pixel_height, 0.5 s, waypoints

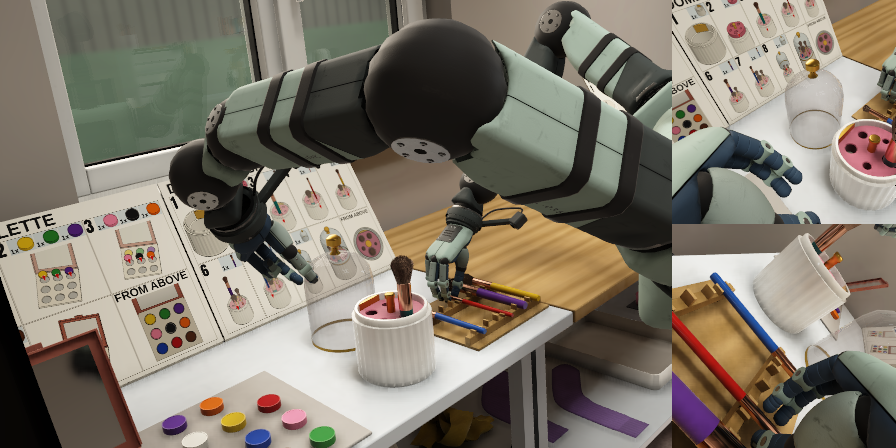R 143 440 1015, -9 99 -6, -75 -11 -65, 13, tips 13 27 104, 20 52 106, 6 52 105, -8 34 55. L -72 267 724, 59 80 9, 42 -21 -88, 22, tips 13 -22 105, 20 -57 105, 5 -57 105, -9 -34 56. Base. Camera 469, -3 28 96, 99 12 0

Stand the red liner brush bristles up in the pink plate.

R449294027500500500492t500505500i500494500m500494500r500500500 L303273203500499500499t500500500i500500500m500500500r500500500 B500500500
